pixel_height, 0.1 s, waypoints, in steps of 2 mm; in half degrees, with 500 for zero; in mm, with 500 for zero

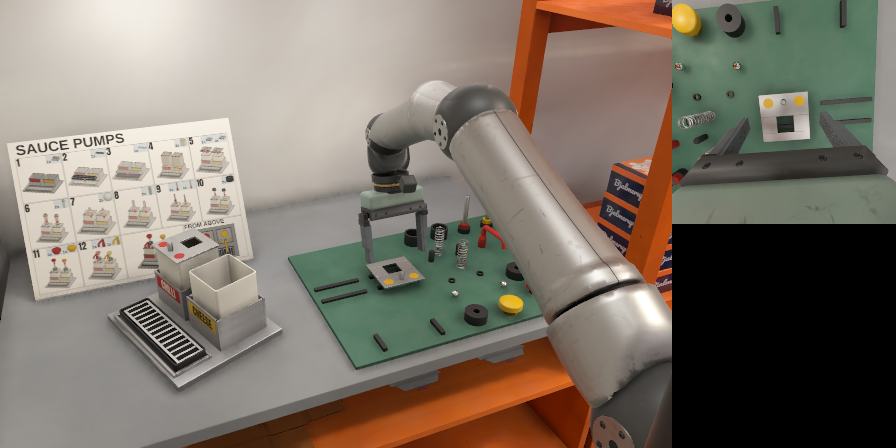R 112 583 952, 10 97 -24, -93 0 -37, 102. Camera 1458, 0 48 88, 100 1 0

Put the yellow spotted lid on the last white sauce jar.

R395257429500501500500
